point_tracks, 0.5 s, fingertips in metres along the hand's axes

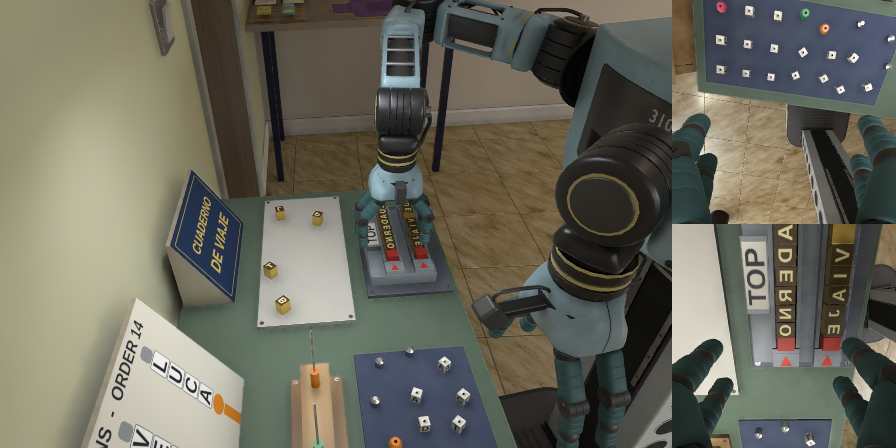R 97 12 849, 3 79 61, 100 -7 4, 94, tips 18 -56 132, 19 54 132, -19 51 133, -19 -53 132. L 201 146 476, 3 78 62, -21 -60 77, 112, tips 19 66 131, 19 -66 131, -19 -66 131, -19 66 131. Base. Camera 1504, -3 -79 -62
0: (395.1, 169.9, 0.776)
1: (358.6, 232.2, 0.847)
2: (424.7, 227.7, 0.852)
3 thumb: (0.018, -0.056, 0.132)
4 index: (0.019, 0.054, 0.132)
5 middle: (-0.019, 0.051, 0.133)
6 ring: (-0.019, -0.053, 0.132)
10: (580.3, 287.1, 0.401)
11: (511.9, 323.4, 0.526)
12: (586.7, 440.1, 0.425)
13 thumb: (0.019, 0.066, 0.131)
14 index: (0.019, -0.066, 0.131)
15 middle: (-0.019, -0.066, 0.131)
16 ring: (-0.019, 0.066, 0.131)
base: (0.000, 0.000, 0.000)

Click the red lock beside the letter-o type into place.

0: (380.8, 89.3, 0.817)
1: (342.3, 155.4, 0.889)
2: (415.3, 150.7, 0.894)
3 thumb: (0.018, -0.066, 0.131)
4 index: (0.019, 0.066, 0.131)
5 middle: (-0.019, 0.066, 0.131)
6 ring: (-0.019, -0.066, 0.131)
10: (579.8, 285.3, 0.402)
11: (511.7, 322.2, 0.527)
12: (586.4, 438.2, 0.426)
